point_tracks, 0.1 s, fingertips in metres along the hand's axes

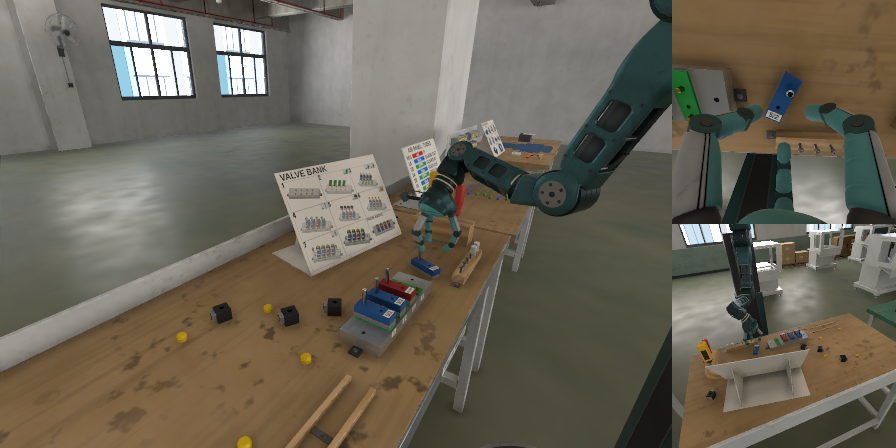R 264 53 932, -1 93 38, 88 -18 45, 57, tips 0 -37 152, 32 18 153, -32 19 152. Base. Camera 493, 1 -93 -38
0: (436.5, 200.9, 0.886)
1: (420.4, 245.3, 0.914)
2: (441.5, 239.6, 0.949)
3 thumb: (0.000, -0.037, 0.152)
4 index: (0.032, 0.018, 0.153)
5 middle: (-0.032, 0.019, 0.152)
base: (0.000, 0.000, 0.000)

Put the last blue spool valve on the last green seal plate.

0: (436.5, 204.0, 0.890)
1: (421.4, 248.6, 0.915)
2: (441.1, 242.1, 0.954)
4 index: (0.031, 0.019, 0.153)
5 middle: (-0.033, 0.019, 0.152)
